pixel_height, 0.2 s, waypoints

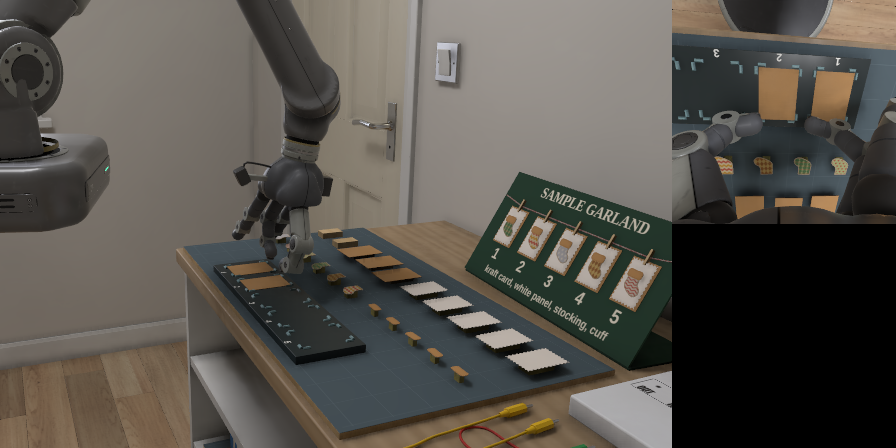R -88 376 1126, -19 98 -4, -42 -4 91, 47, tips 0 -37 158, 30 122 160, 0 34 160, -30 123 159. Base. Camera 427, 1 26 96, 100 -2 0

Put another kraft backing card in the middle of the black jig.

R299253054498500501499t500500500i500504496m500500500r500503498 B500500500
